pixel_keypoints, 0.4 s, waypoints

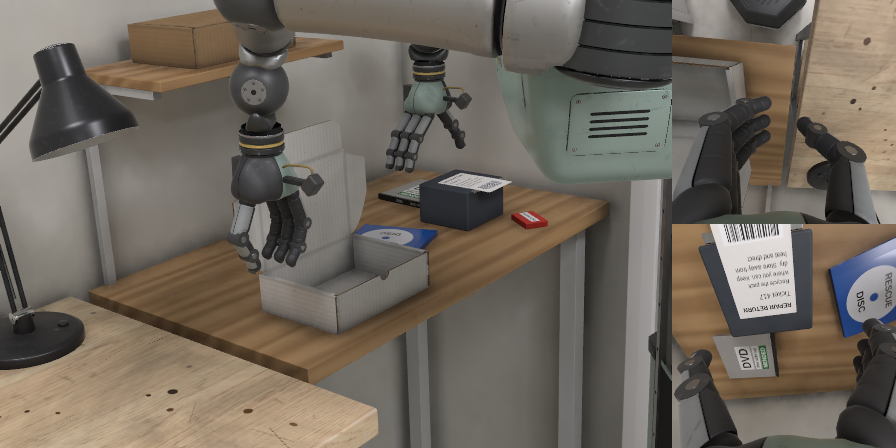R 177 -126 1911, 5 95 32, -69 26 -68, 126, tips 0 -92 134, 23 89 137, 0 89 137, -23 89 137. L -94 43 1385, 2 94 34, -66 27 -70, 30, tips 0 24 145, 23 -23 146, 0 -24 147, -23 -23 147. Base. Camera 616, -6 -95 -32

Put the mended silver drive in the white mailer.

R587308554611385551565409555t500507505i500496503m500496503r500495503 L427420500417554500443538500t500500500i500500500m500500500r500500500 B500500500
